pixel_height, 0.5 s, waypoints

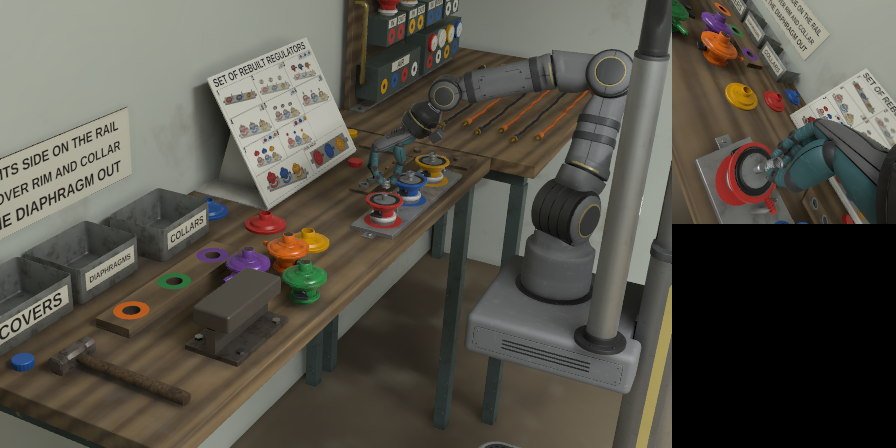R 131 749 1822, 0 100 1, -99 0 14, 10, tips 13 26 104, 20 50 105, 5 49 105. Base. Camera 850, 2 42 91, 100 -4 0

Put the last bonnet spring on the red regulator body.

R384180098499500500490t500510497i499495498m500495498
